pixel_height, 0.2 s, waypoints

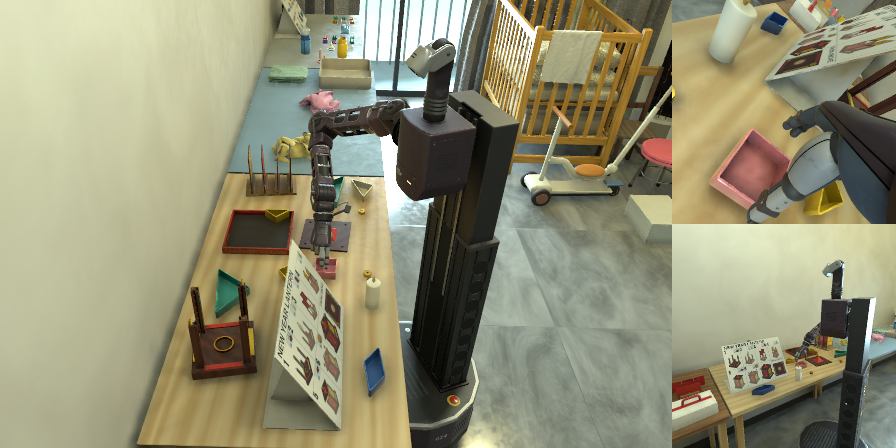R -11 1158 1400, 0 100 -1, -7 -1 -100, 81, tips 12 -9 104, 20 88 105, 5 88 105, -8 34 55, -18 33 50. Base. Camera 1226, 1 59 81, 100 -2 0

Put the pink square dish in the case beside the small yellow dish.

R324260046501500501500t500499500i500501500m500502500r500500500l500500500
